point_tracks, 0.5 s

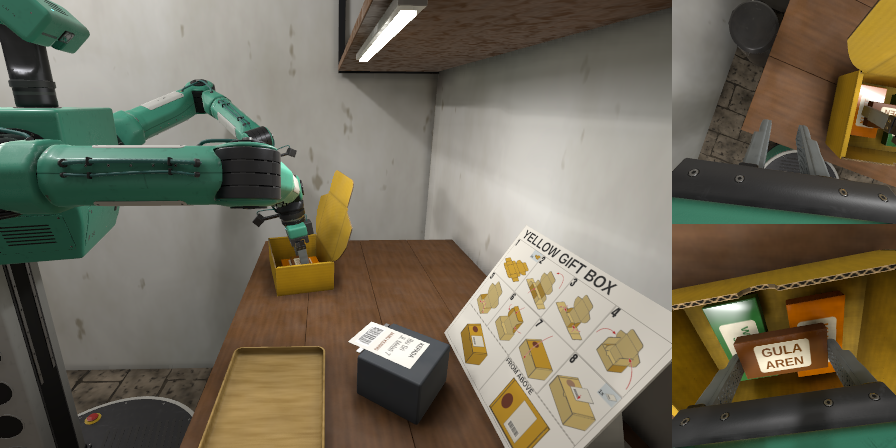R -93 104 1029, 17 92 35, -26 -30 92, 94. L -183 -64 1183, 25 90 36, 24 30 -92, 30. Base. Camera 1277, 0 -95 -31
0: (292.8, 220.7, 0.987)
1: (305.4, 269.0, 0.977)
2: (298.2, 252.9, 1.082)
10: (266.0, 167.4, 1.140)
11: (278.7, 205.1, 1.160)
12: (277.2, 201.2, 1.206)
base: (0.000, 0.000, 0.000)

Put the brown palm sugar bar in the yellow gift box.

0: (292.4, 218.3, 0.986)
1: (305.8, 267.9, 0.967)
2: (297.7, 250.0, 1.086)
10: (270.4, 162.1, 1.135)
11: (279.9, 201.0, 1.147)
12: (281.7, 197.3, 1.194)
